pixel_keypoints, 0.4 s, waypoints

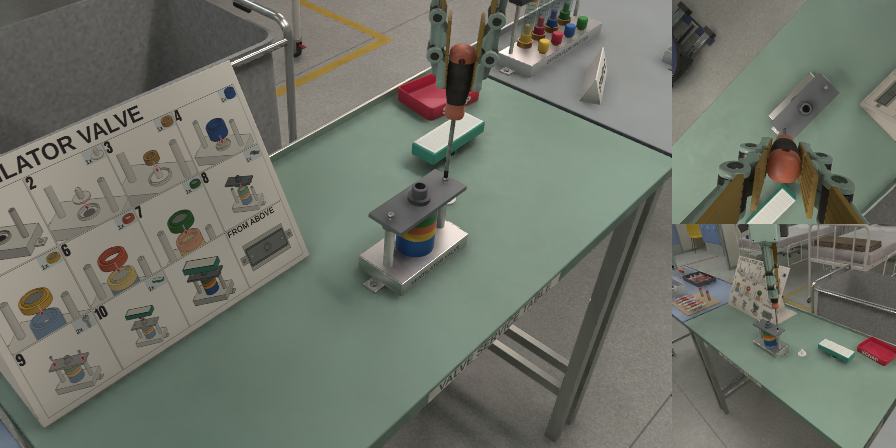R 157 -197 908, 0 75 66, -99 -10 12, 31. Camera 736, 0 -75 -66

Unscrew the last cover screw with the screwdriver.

R632135502628265509615270494
